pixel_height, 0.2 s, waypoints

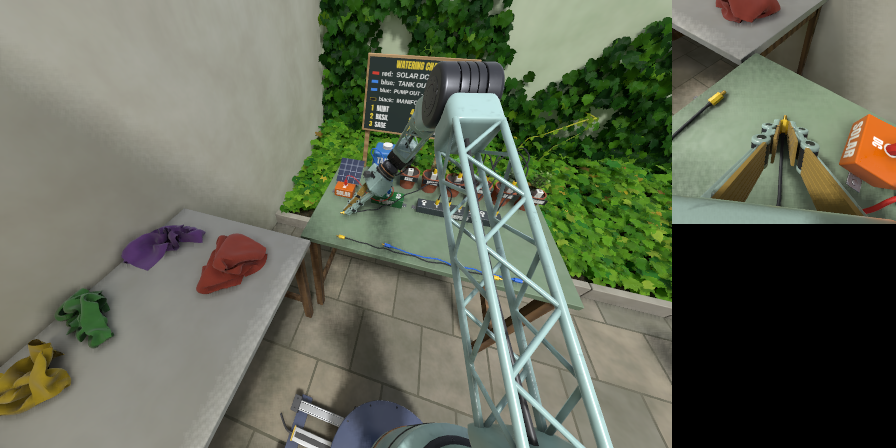R 65 752 810, -61 79 -9, -15 0 99, 14. Base. Camera 782, 0 73 69, 100 0 0

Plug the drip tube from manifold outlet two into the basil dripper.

R349204055502498497486 B500500500
